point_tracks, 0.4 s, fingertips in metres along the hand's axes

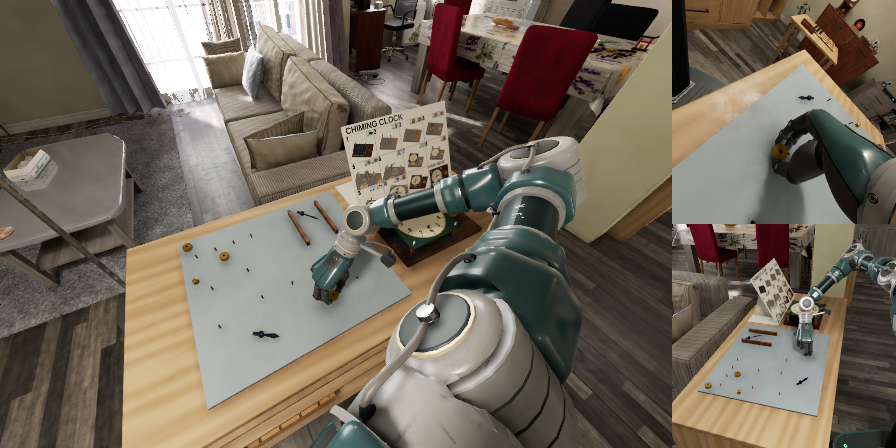R -9 182 675, 1 68 73, -77 47 -43, 18, tips 15 29 124, 24 63 126, 6 61 125, -10 41 57, -22 40 52. Base. Head -49 47. Camera 645, 0 -68 -73
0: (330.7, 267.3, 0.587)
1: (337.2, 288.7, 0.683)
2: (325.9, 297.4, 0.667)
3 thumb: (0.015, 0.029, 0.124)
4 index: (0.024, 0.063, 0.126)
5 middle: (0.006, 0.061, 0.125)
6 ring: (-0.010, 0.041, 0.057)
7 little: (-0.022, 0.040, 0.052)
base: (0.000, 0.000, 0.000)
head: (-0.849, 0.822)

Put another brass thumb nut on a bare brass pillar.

0: (343.5, 248.3, 0.562)
1: (346.5, 275.5, 0.654)
2: (338.8, 279.8, 0.645)
3 thumb: (0.016, 0.042, 0.121)
4 index: (0.023, 0.055, 0.124)
5 middle: (0.006, 0.057, 0.124)
6 ring: (-0.010, 0.043, 0.056)
7 little: (-0.022, 0.042, 0.051)
head: (-0.847, 0.822)
